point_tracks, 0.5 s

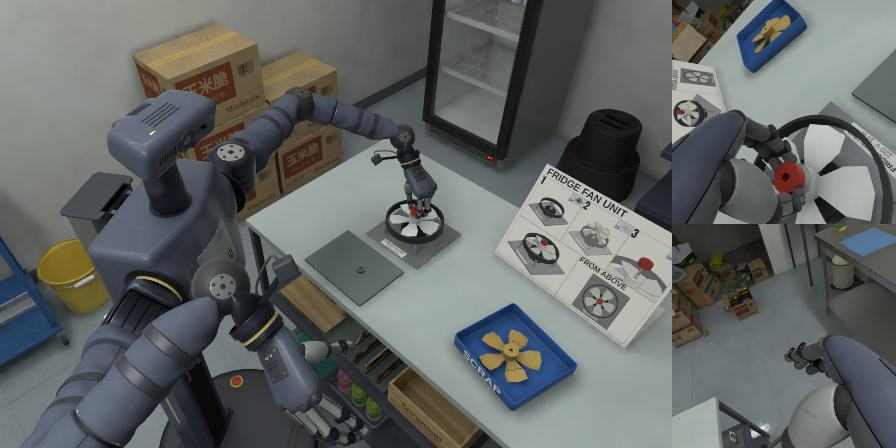R 23 218 698, 75 33 57, 11 79 -60, 96, tips 15 -12 123, 21 106 124, 4 106 125, -13 107 122, -28 104 102. L 237 -42 1556, 4 71 70, -50 -59 63, 23, tips 16 -27 125, 24 -65 125, 6 -66 126, -10 -42 56, -22 -42 51. Base. Camera 1961, -4 -72 -69
0: (279.0, 371.2, 0.630)
1: (346.6, 345.6, 0.733)
2: (357.8, 430.7, 0.664)
3: (0.015, -0.012, 0.123)
4: (0.021, 0.106, 0.124)
5: (0.004, 0.106, 0.125)
6: (-0.013, 0.107, 0.122)
7: (-0.028, 0.104, 0.102)
10: (417.3, 177.7, 1.472)
11: (410.2, 204.8, 1.570)
12: (418.8, 213.1, 1.543)
13: (0.016, -0.027, 0.125)
14: (0.024, -0.065, 0.125)
15: (0.006, -0.066, 0.126)
16: (-0.010, -0.042, 0.056)
17: (-0.022, -0.042, 0.051)
base: (0.000, 0.000, 0.000)

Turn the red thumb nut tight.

0: (279.5, 370.9, 0.630)
1: (347.0, 345.4, 0.734)
2: (358.1, 430.5, 0.664)
10: (417.4, 177.3, 1.474)
11: (416.5, 205.9, 1.566)
12: (412.7, 211.5, 1.549)
13: (0.014, -0.041, 0.121)
14: (0.023, -0.058, 0.123)
15: (0.006, -0.057, 0.123)
17: (-0.021, -0.041, 0.052)
